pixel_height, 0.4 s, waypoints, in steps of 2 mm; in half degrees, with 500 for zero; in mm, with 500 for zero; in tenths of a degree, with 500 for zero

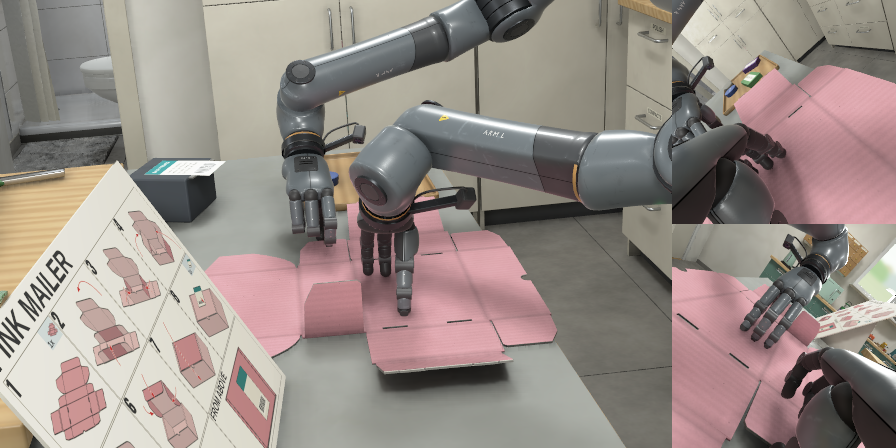R -58 528 1345, 0 97 -23, 5 -23 -97, 27, tips 16 16 108, 27 75 109, 6 44 75, -13 40 67. L 43 525 1178, -2 100 3, 5 3 -100, 96, tips 18 12 122, 29 -107 123, 6 -106 125, -18 -106 121. Base. Camera 1321, -2 35 94, 100 7 0

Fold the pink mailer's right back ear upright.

R321246396499500499483t503509497i500499500m500500499r500500500 L400296391496500498491t499496501i500501500m500507503r500500500
